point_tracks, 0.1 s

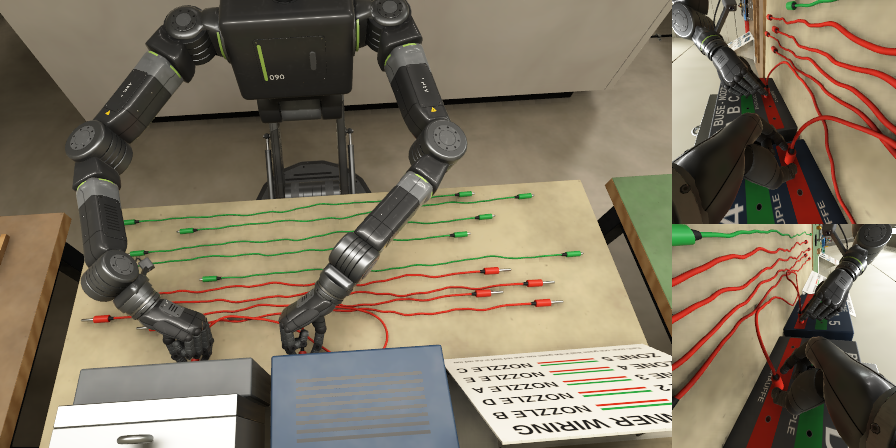R -276 261 803, 7 95 31, 100 -9 2, 13, tips 15 27 124, 15 67 125, 6 43 73, -10 41 63, -21 39 59. L -63 249 805, 5 96 26, 100 -5 1, 13, tips 16 -27 125, 15 -66 126, 6 -44 72, -10 -40 65, -22 -39 59. Base. Camera 887, -2 -47 -88
0: (180.3, 303.2, 0.765)
1: (183.6, 359.1, 0.802)
2: (200.7, 357.5, 0.803)
3: (0.015, 0.027, 0.124)
4: (0.015, 0.067, 0.125)
5: (0.006, 0.043, 0.073)
6: (-0.010, 0.041, 0.063)
7: (-0.021, 0.039, 0.059)
10: (298.2, 294.5, 0.774)
11: (311.1, 351.0, 0.805)
12: (294.3, 352.0, 0.805)
13: (0.016, -0.027, 0.125)
14: (0.015, -0.066, 0.126)
15: (0.006, -0.044, 0.072)
16: (-0.010, -0.040, 0.065)
17: (-0.022, -0.039, 0.059)
base: (0.000, 0.000, 0.000)

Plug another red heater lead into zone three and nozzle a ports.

0: (181.2, 291.3, 0.763)
1: (181.3, 347.5, 0.801)
2: (198.9, 347.1, 0.800)
4: (0.015, 0.068, 0.125)
5: (0.006, 0.043, 0.074)
6: (-0.010, 0.041, 0.064)
10: (300.9, 280.4, 0.772)
11: (316.9, 336.7, 0.804)
12: (299.4, 338.9, 0.803)
13: (0.016, -0.026, 0.125)
14: (0.015, -0.068, 0.126)
15: (0.006, -0.043, 0.073)
16: (-0.010, -0.040, 0.066)
17: (-0.021, -0.039, 0.060)
